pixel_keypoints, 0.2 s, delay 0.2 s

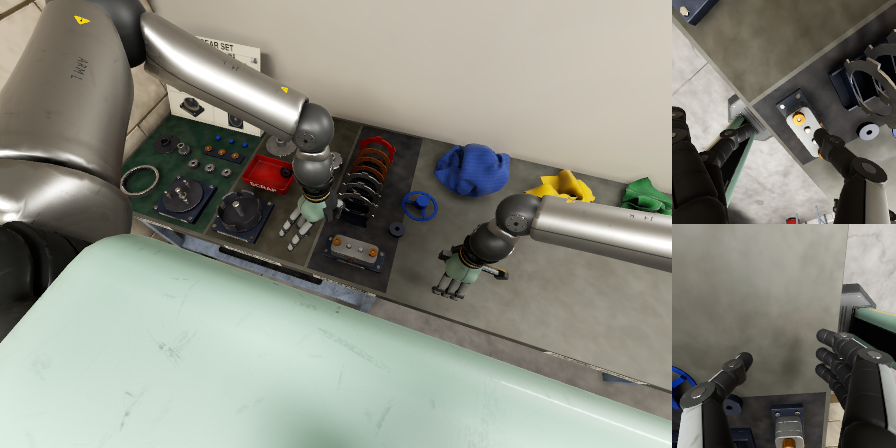R 305 142 720, 0 46 89, -32 84 -44, 73, tips 0 -46 145, 23 45 147, 0 45 147, -23 45 147. L -40 0 693, 1 47 89, 85 -47 24, 69, tips 0 44 145, 23 -103 129, 0 -43 146, -23 -102 129. Base. Head 19 62. Camera 1638, 0 -47 -88

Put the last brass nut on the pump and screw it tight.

R628553501611551503606601498t500500500i500500500m500500500r500500500 L480461502498485503468511500t500501500i500500500m500500500r500500500 B500500500
